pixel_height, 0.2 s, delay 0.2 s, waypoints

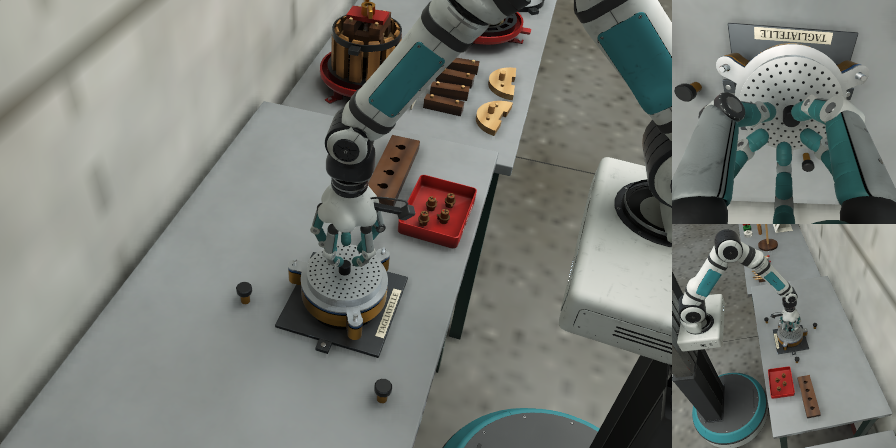R 33 874 842, 0 100 0, -94 0 -34, 37, tips 0 -27 146, 25 -8 146, 16 21 146, -16 21 146, -25 -8 146. Base. Camera 1010, 1 69 72, 100 -2 0

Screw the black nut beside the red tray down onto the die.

R361207153500461500509t500496500i505498500m503504500r497504500l495498500 B500500500
